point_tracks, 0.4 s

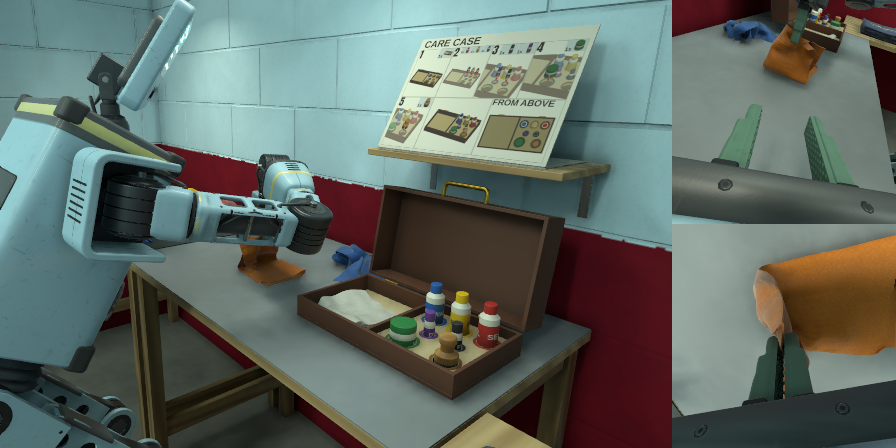R -200 37 1352, -19 89 42, 64 44 -63, 4. L -481 -45 1529, 82 38 -42, -52 21 -83, 41. Base. Camera 477, 3 -97 -25
0: (269.2, 197.1, 1.301)
1: (261.2, 234.2, 1.359)
2: (265.9, 238.0, 1.344)
10: (157.7, 195.3, 1.579)
11: (175.4, 210.7, 1.503)
12: (190.5, 207.1, 1.554)
base: (0.000, 0.000, 0.000)

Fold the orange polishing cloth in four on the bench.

0: (280.0, 207.1, 1.270)
1: (268.8, 241.5, 1.335)
2: (272.7, 245.7, 1.324)
10: (157.7, 195.2, 1.579)
11: (175.4, 210.7, 1.503)
12: (190.5, 207.1, 1.554)
